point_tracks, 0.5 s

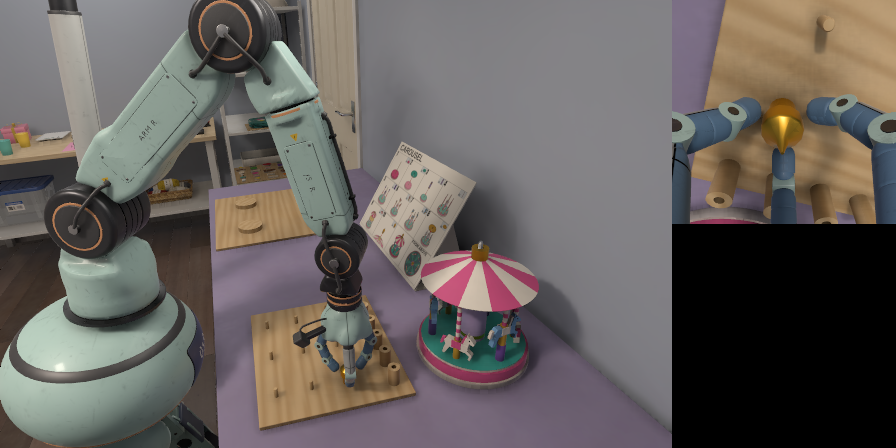R 22 267 795, 5 90 43, -8 -42 90, 37, tips 0 -27 146, 23 13 146, -23 13 146. Base. Camera 616, -5 -90 -42
0: (344.4, 314.9, 0.744)
1: (348.7, 379.3, 0.770)
2: (345.5, 356.8, 0.821)
3: (0.000, -0.027, 0.146)
4: (0.023, 0.013, 0.146)
5: (-0.023, 0.013, 0.146)
base: (0.000, 0.000, 0.000)

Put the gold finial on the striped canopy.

0: (344.3, 314.9, 0.744)
1: (347.9, 374.1, 0.781)
2: (346.1, 361.5, 0.810)
3: (0.000, -0.020, 0.146)
4: (0.017, 0.010, 0.146)
5: (-0.016, 0.009, 0.146)
